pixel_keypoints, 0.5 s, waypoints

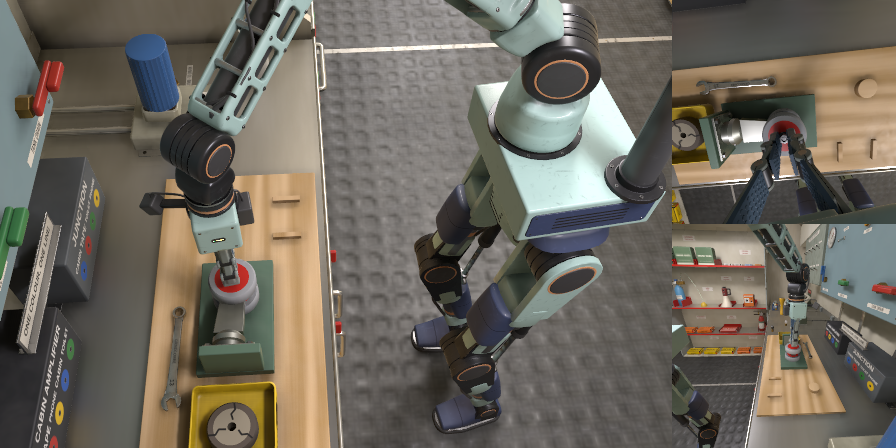R -164 70 1037, 0 57 82, -22 -80 56, 12. Base. Camera 1010, 0 -57 -82

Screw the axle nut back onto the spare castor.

R382501500388571505399562495
